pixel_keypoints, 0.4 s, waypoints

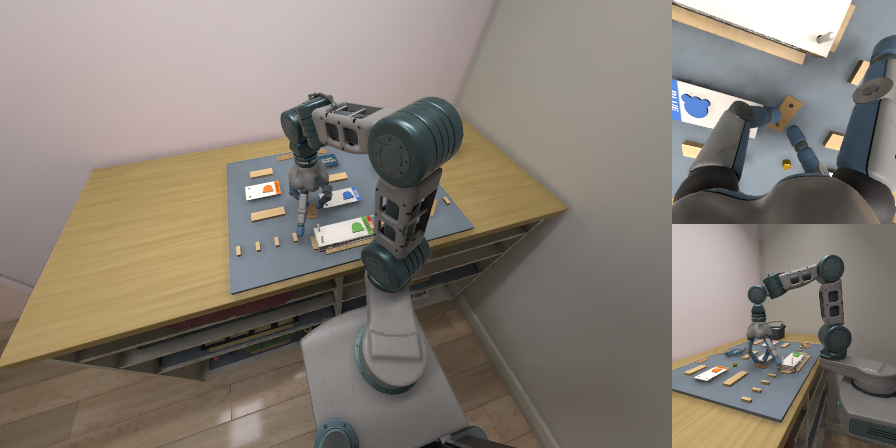R -75 -65 724, 0 60 80, -98 -15 11, 18, tips 0 -19 158, 124 0 138, 0 18 157, -124 0 138. Base. Head -17 53. Camera 1545, 0 -60 -80

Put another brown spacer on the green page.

R471429520483474517468471518t500500500i500500500m500501500r500500500 B500500500
